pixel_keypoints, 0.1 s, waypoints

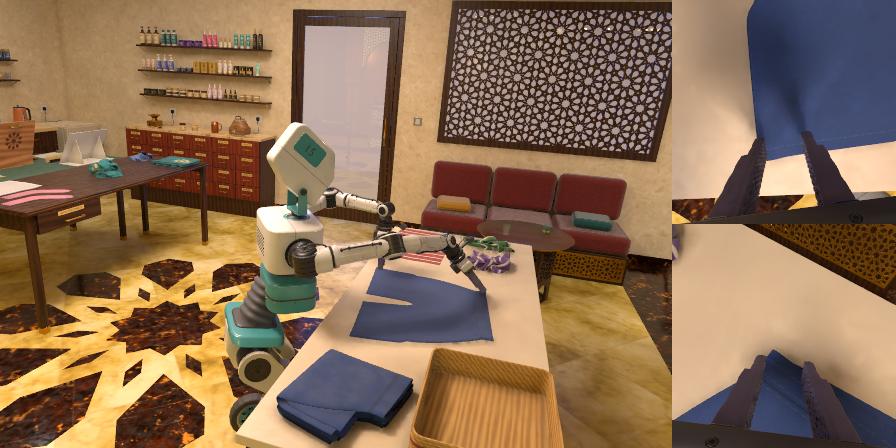R 589 256 1989, 61 72 34, 17 30 -94, 42. L 203 183 2183, -6 95 30, -22 28 -93, 42. Base. Camera 857, 5 -95 -30

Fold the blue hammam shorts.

R627568503637593503644603503 L545527502543568502545560502 B500500500
